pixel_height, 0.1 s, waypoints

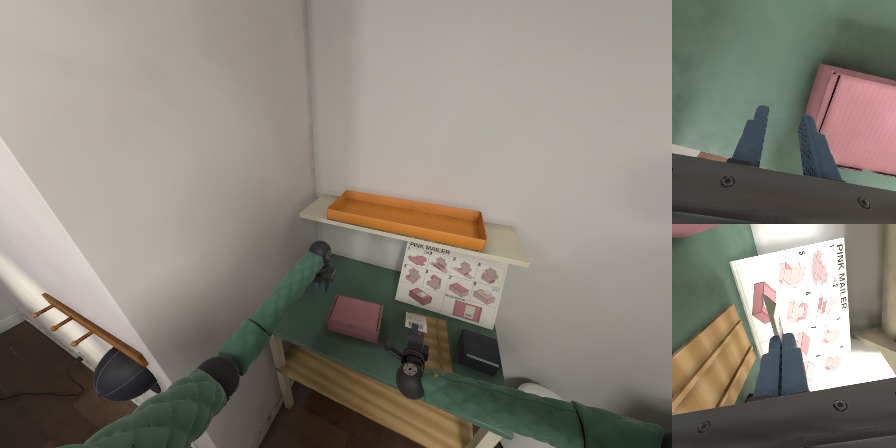R 284 754 536, 34 18 92, 6 -98 17, 0. L -61 762 742, 1 100 5, 95 1 -31, 30. Base. Camera 908, 0 51 86, 100 0 0

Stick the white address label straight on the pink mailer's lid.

R393320152499498501499 L322287147501500499500 B500500500
